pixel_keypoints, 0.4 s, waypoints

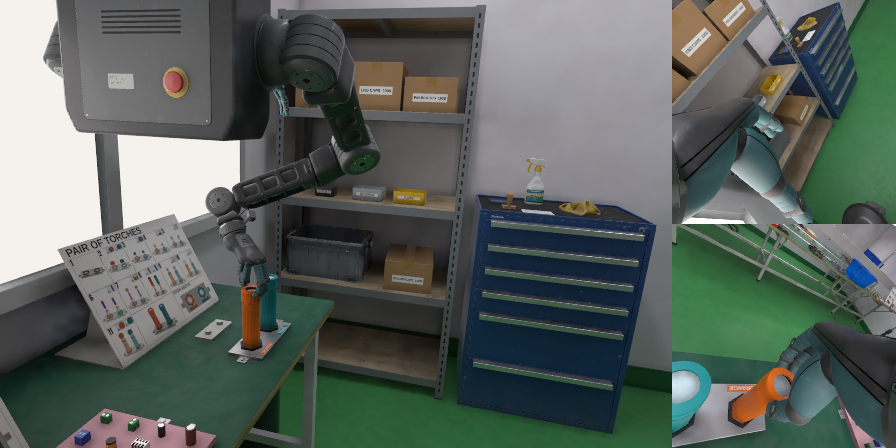R -204 159 1072, -5 98 20, 70 18 -69, 40, tips 15 18 124, 24 72 125, 7 73 125, -10 43 56. L -216 -378 1482, -5 97 23, -77 11 -63, 96, tips 15 12 123, 21 -106 124, 4 -106 125, -13 -107 122. Base. Camera 563, 4 -97 -22

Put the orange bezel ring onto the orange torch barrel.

R415526497415592500415602499t503536488i497482495m499481494r500500500 L436275500 B500500500
